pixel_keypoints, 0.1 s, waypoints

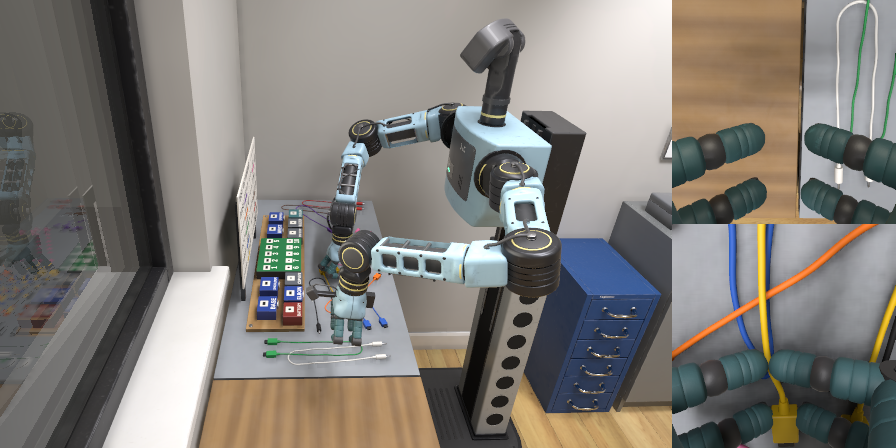R 13 166 1486, -4 87 48, -91 17 -37, 0, tips 19 -15 107, 19 1 107, -19 14 109, -19 -13 109. L 12 244 1045, -16 87 47, -5 -48 87, 19, tips 19 18 109, 19 -18 109, -19 -18 109, -19 18 109. Base. Camera 854, 4 -88 -48

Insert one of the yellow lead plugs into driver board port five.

R506518490507568491500569490t500501500i500498498m500493496r500507496 L514601500504657503505679498t500500499i500500500m500500500r500500500 B500500500
